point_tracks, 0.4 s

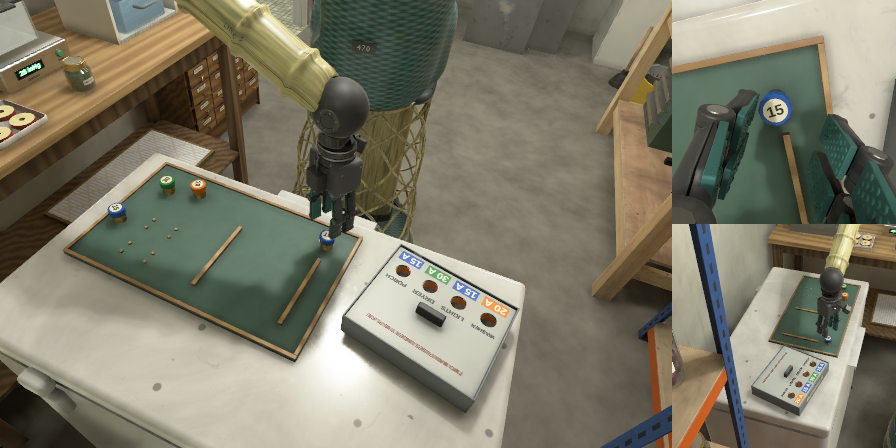R -8 -14 815, -6 68 73, 61 60 -51, 48. Base. Camera 694, 7 -68 -73
0: (334.4, 165.3, 0.728)
1: (319.6, 204.8, 0.833)
2: (341.8, 226.6, 0.798)
base: (0.000, 0.000, 0.000)

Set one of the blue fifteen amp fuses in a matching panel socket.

0: (329.1, 162.7, 0.733)
1: (314.1, 202.4, 0.837)
2: (337.8, 223.0, 0.805)
